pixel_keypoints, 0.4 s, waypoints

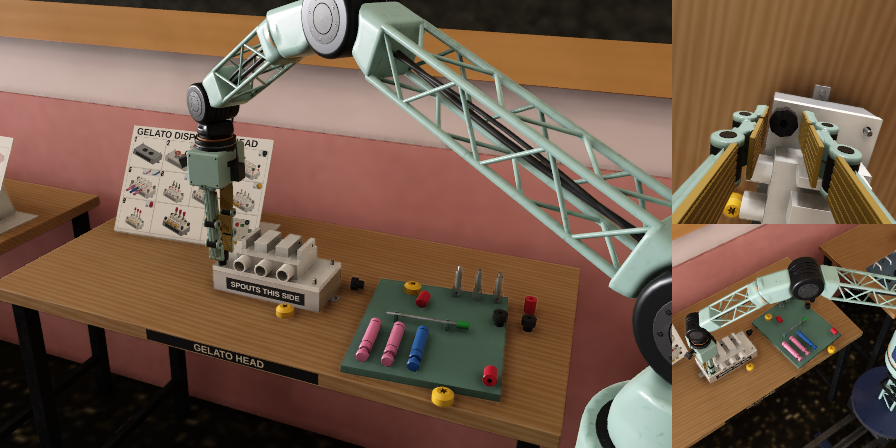R -265 50 1516, -2 92 40, 33 -37 87, 36. Base. Camera 765, 2 -92 -40

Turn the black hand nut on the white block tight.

R383459500388539498383523502 B500500500
